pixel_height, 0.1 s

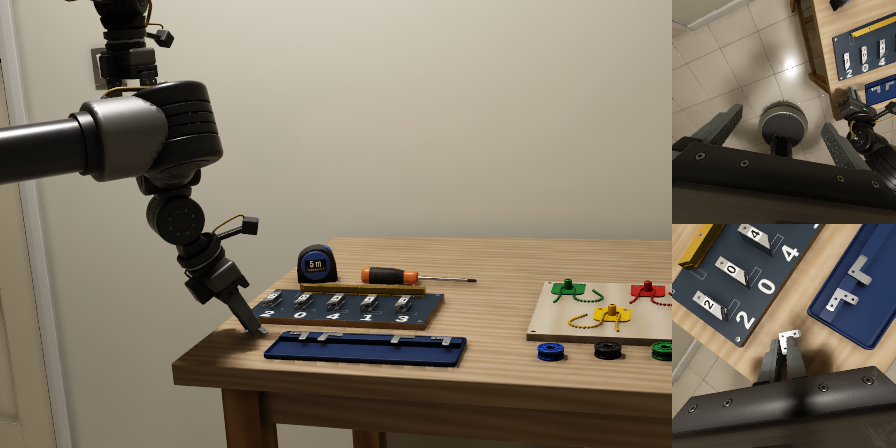R -165 454 1373, 42 88 23, 47 0 -88, 9. L -348 153 1566, 0 100 0, 63 0 -78, 110. Camera 476, -2 22 98, 100 7 0

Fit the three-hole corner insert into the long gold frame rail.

R247306046500500500491 L134121323
